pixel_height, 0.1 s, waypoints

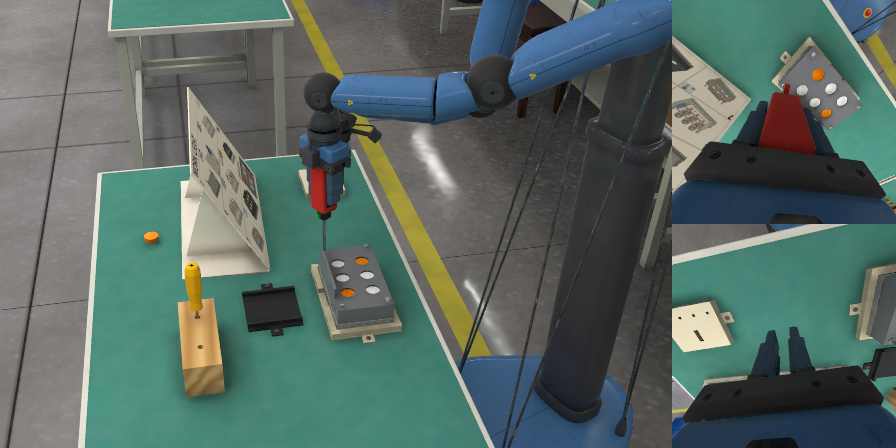R 8 977 1616, 0 100 -1, 21 0 -98, 18. L -16 875 1423, 1 100 0, 69 0 -73, 46. Base. Camera 1089, 1 56 83, 100 -1 0

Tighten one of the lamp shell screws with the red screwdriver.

R334186112500500500500 L324196204501502500490 B500500500
